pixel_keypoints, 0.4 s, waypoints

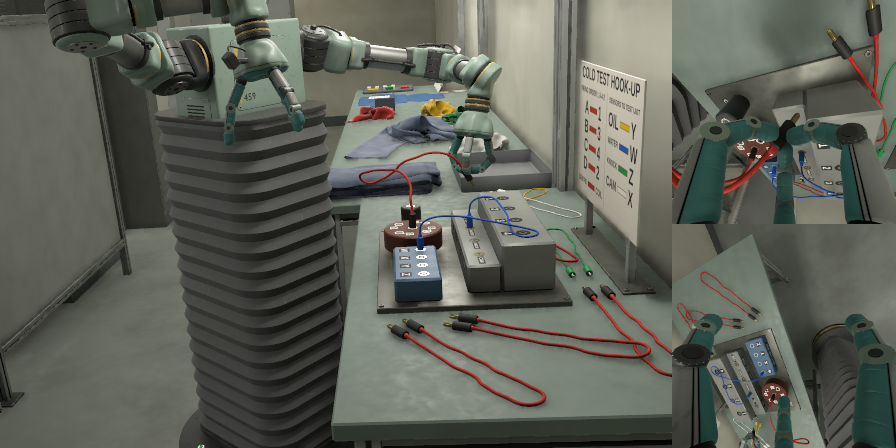R -106 -169 1230, 23 97 8, -55 6 84, 142, tips 0 -82 147, 71 41 147, -71 41 147. L 315 -120 1697, -13 99 11, 98 11 19, 12, tips 0 12 130, 14 -7 132, -12 -6 132. Base. Camera 561, -8 -95 -29

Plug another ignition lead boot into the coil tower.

R422253500t500500500i500500500m500500500 L607369500586438496580432495t500499501i485503490m516503488 B500500500
